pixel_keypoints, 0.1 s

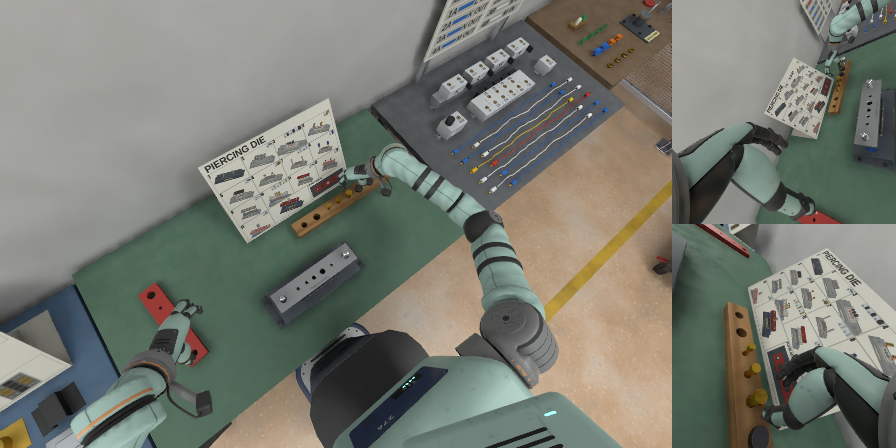R 50 -122 1014, -8 36 93, -97 -24 1, 35, tips 13 16 104, 20 63 105, 5 63 105. L -254 195 556, -8 36 93, 8 93 -35, 67, tips 13 0 104, 20 -79 105, 5 -79 105. Base. Camera 1844, 8 -36 -93

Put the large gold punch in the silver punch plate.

R520414504523446504504439504t500500500i500500500m500500500 L327660508355706505357625508t500501500i500499500m500500500 B500500500
